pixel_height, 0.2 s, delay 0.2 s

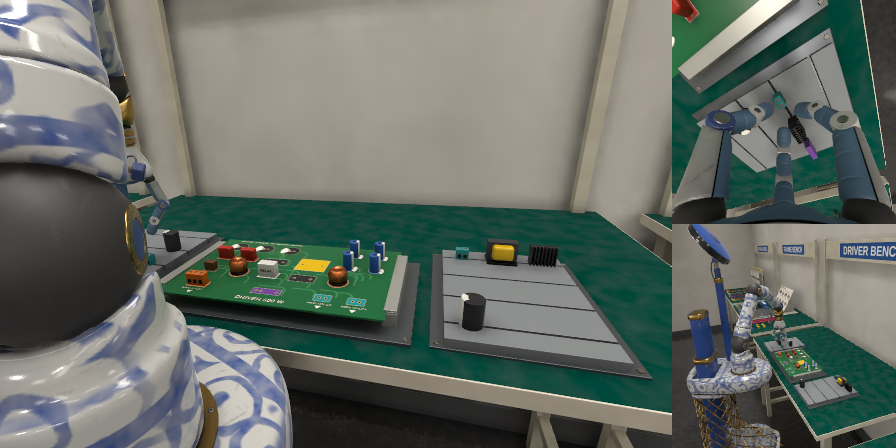R -373 208 605, 0 100 -1, -97 0 -25, 29, tips 0 -23 147, 20 11 147, -19 11 147. Base. Camera 299, -1 33 94, 100 4 0

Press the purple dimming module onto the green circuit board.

R098226089500415501501t500500500i500500500m500500500 B500500500
